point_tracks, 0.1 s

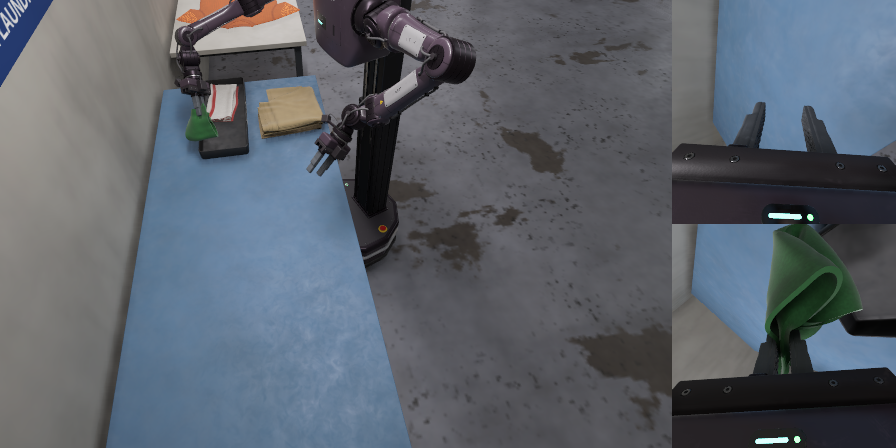R -523 -430 1480, 19 98 8, 42 -15 89, 11. L -66 -174 1233, -60 73 33, 59 12 80, 40. Base. Camera 1105, 0 -60 -80
0: (193.2, 80.9, 1.471)
1: (197.1, 111.6, 1.466)
2: (203.0, 112.4, 1.494)
10: (336.7, 139.4, 1.194)
11: (320.4, 171.4, 1.257)
12: (308.6, 167.1, 1.209)
base: (0.000, 0.000, 0.000)

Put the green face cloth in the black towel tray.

0: (194.2, 80.6, 1.473)
1: (198.5, 111.5, 1.473)
2: (202.6, 112.3, 1.496)
10: (336.8, 139.4, 1.193)
11: (320.4, 171.4, 1.257)
12: (308.6, 167.1, 1.209)
